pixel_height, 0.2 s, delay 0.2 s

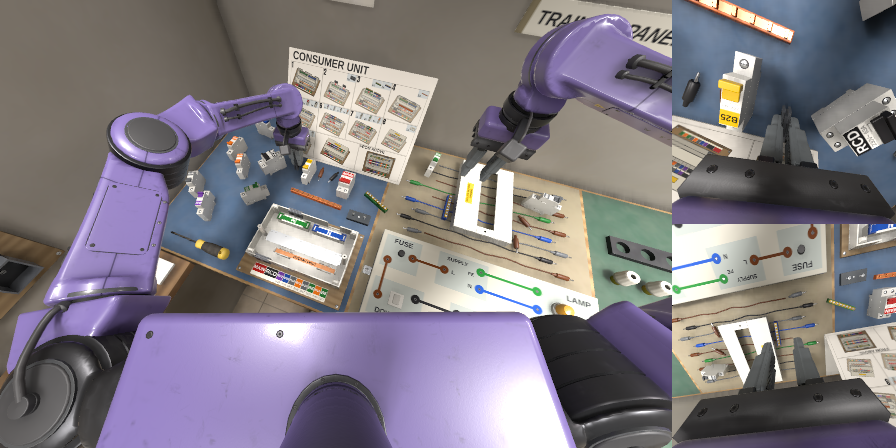R 291 369 305, 0 100 0, -93 0 35, 28. L -130 581 524, 0 100 0, -97 0 24, 11. Base. Head 0 64. Camera 615, 0 90 44, 100 0 0

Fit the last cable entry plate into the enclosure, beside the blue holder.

R475170246 L294142126500488500490
